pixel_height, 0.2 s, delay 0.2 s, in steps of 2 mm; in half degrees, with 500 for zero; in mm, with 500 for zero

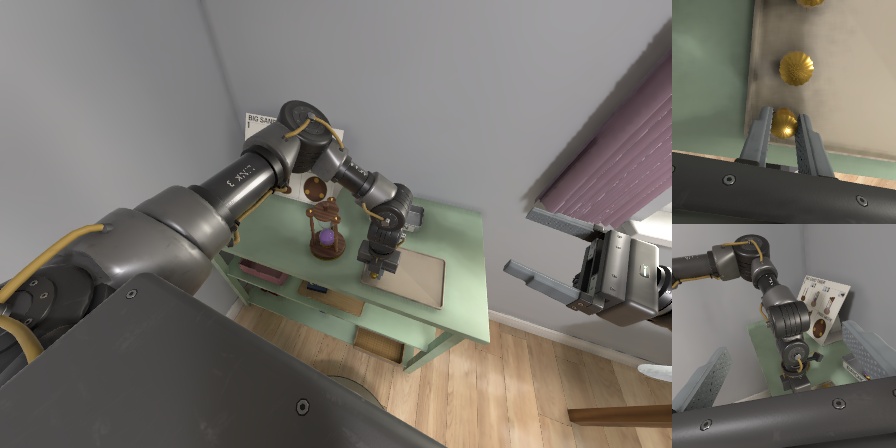R 285 267 201, -76 7 65, 64 -8 76, 110. L 119 624 343, 0 100 0, 92 0 -40, 24. Camera 1451, 0 75 66, 100 0 0

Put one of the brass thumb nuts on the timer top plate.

R527239592 L372259446500422500477
